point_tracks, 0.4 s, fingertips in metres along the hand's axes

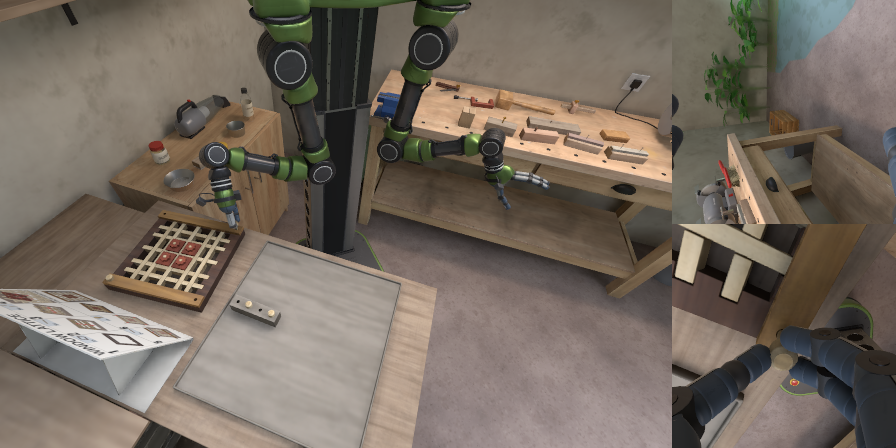R -342 -7 1056, -2 62 78, -29 -75 59, 7, tips 0 -16 144, 12 7 146, -12 10 146. L 659 -99 1099, 80 60 7, -41 45 80, 126, tips 0 75 145, 12 -74 147, -12 -74 147. Base. Camera 882, 4 -66 -75
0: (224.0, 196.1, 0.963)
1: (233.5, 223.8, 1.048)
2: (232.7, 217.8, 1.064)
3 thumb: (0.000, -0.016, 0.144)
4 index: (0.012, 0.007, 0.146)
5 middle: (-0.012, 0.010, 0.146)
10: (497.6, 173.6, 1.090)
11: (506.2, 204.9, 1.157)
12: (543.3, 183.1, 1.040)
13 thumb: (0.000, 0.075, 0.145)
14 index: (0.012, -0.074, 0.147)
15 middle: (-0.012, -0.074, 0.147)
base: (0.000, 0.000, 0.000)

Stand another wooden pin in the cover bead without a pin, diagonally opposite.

0: (224.7, 198.8, 0.971)
1: (233.9, 225.3, 1.059)
2: (233.3, 220.9, 1.071)
3 thumb: (0.000, -0.004, 0.139)
4 index: (0.012, -0.002, 0.142)
5 middle: (-0.012, -0.003, 0.140)
10: (497.6, 173.6, 1.091)
11: (506.2, 204.9, 1.157)
12: (543.3, 183.1, 1.040)
